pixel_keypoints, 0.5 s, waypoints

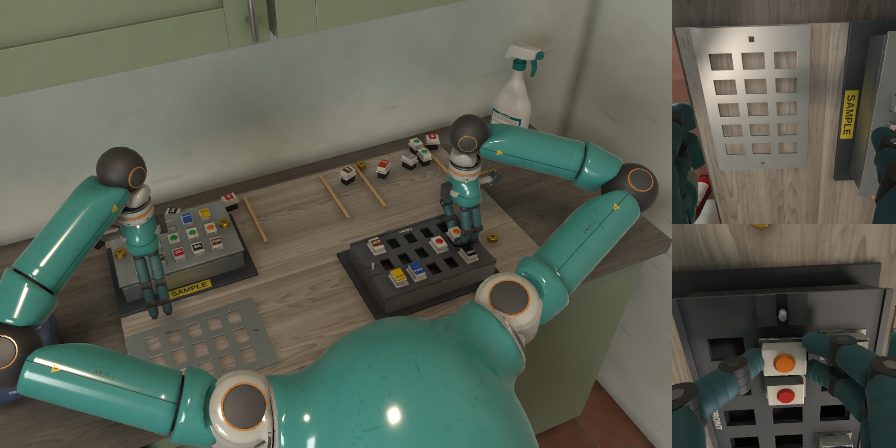R 251 14 1298, 3 76 65, 39 58 -71, 26, tips 0 -22 145, 12 21 146, -12 21 146. L -317 95 1098, 3 75 66, -31 -62 72, 126, tips 0 76 146, 12 -74 147, -12 -74 147. Base. Camera 1880, -3 -75 -66

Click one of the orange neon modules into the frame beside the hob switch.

R625440500613497502626520499t500498500i500502500m500502500 L304503501316540499324622502t500500500i500500500m500500500 B500500500
